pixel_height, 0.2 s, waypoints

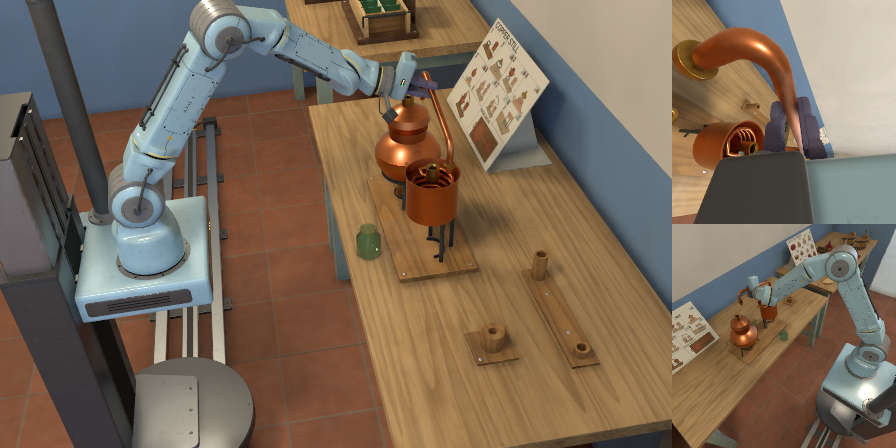R 164 811 1482, 95 30 -2, 29 -94 -17, 14. Base. Camera 1176, -3 62 78, 100 6 0

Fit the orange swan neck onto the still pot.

R416080372500500500494 B500500500
